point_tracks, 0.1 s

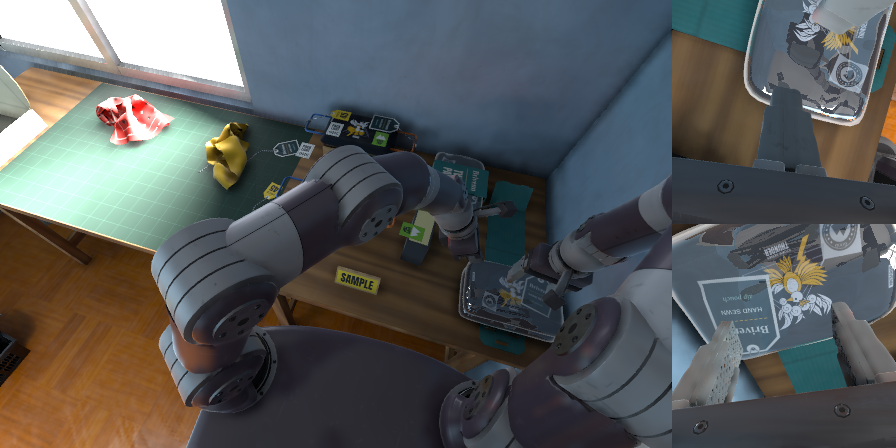R 416 125 695, 2 46 89, -91 -36 21, 70. L 307 72 718, 52 54 66, -18 82 -54, 0. Base. Camera 779, 0 -54 -84
0: (564.8, 261.6, 0.588)
1: (552.7, 290.4, 0.685)
2: (509.0, 273.5, 0.704)
10: (459.7, 226.3, 0.639)
11: (474.9, 259.7, 0.713)
12: (474.4, 251.7, 0.724)
base: (0.000, 0.000, 0.000)

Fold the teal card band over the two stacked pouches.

0: (565.6, 237.3, 0.610)
1: (552.3, 270.1, 0.706)
2: (511.9, 248.6, 0.729)
10: (453.2, 232.7, 0.635)
11: (470.9, 265.0, 0.707)
12: (469.7, 257.0, 0.719)
